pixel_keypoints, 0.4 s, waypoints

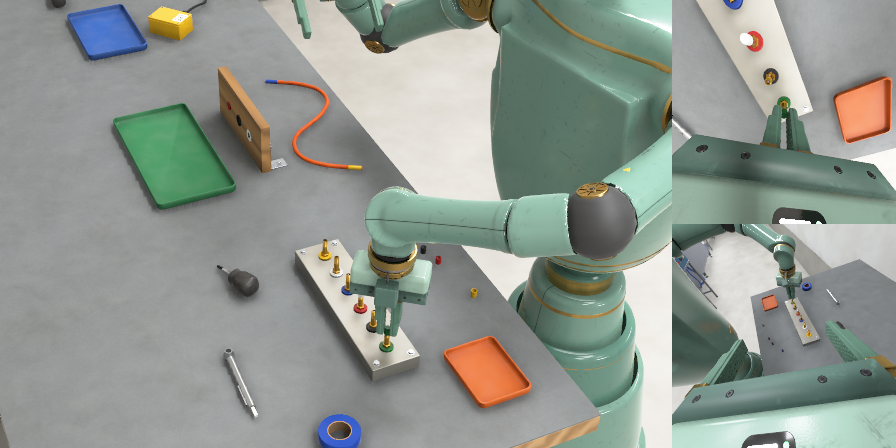R 11 -322 1822, 21 91 -35, -97 14 -22, 110. L 77 151 1669, -2 78 63, 98 15 -16, 9. Camera 1238, 1 -78 -63

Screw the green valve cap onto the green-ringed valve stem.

R491126500 L554559500554658496546642504
